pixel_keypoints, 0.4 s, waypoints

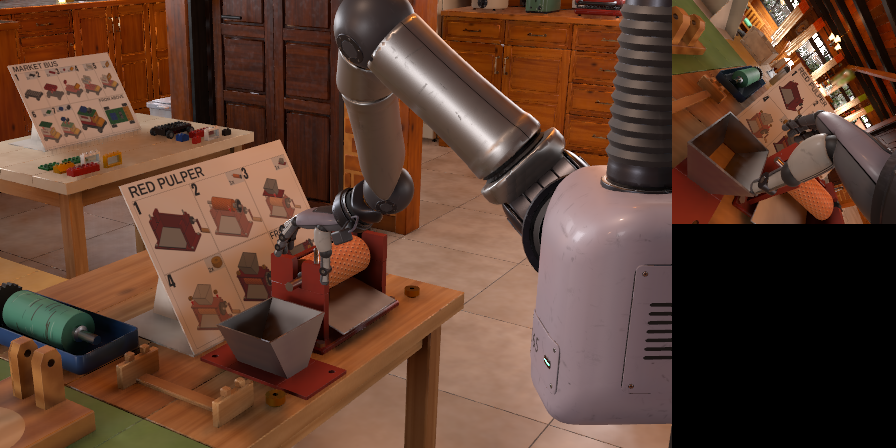R -50 59 1315, -23 85 47, -76 -46 45, 76, tips 13 -5 105, 18 84 105, 3 84 105, -10 84 102. Base. Camera 656, 1 -95 -32

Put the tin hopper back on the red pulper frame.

R474533511484656506439615508t500499500i500500500m500500500r500500500 B500500500
